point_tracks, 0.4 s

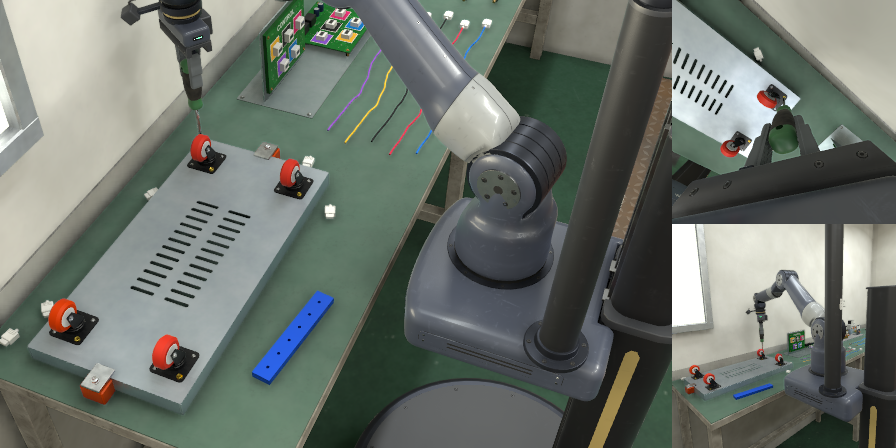R -256 -263 1505, 0 71 70, -53 -60 60, 31. Base. Camera 1049, 0 -71 -70
0: (181.5, 14.4, 1.421)
1: (196.4, 81.5, 1.490)
2: (184.0, 67.4, 1.521)
base: (0.000, 0.000, 0.000)

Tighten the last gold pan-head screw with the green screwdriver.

0: (180.9, 13.3, 1.420)
1: (195.1, 79.0, 1.492)
2: (184.6, 67.8, 1.516)
